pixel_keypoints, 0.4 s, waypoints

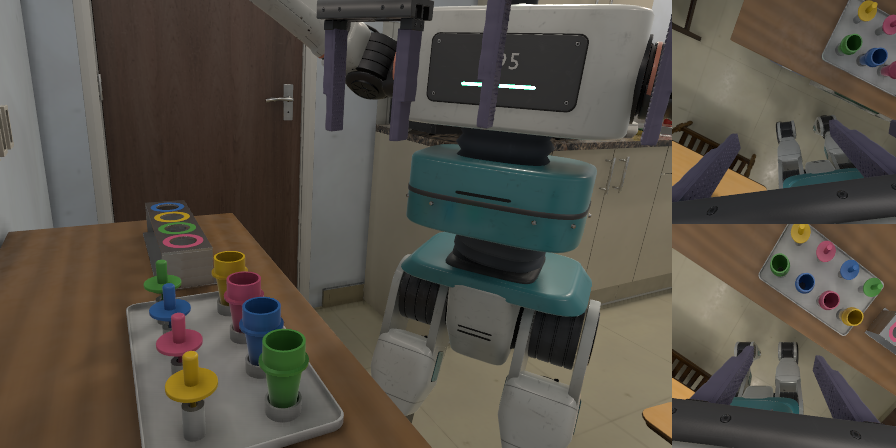R 35 -120 579, -5 95 32, -77 -24 59, 85. L 209 -94 440, -5 95 32, -85 -20 48, 128. Base. Camera 367, 5 -95 -32

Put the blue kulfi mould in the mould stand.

R456363469466533462443501476 L752138500 B500500500
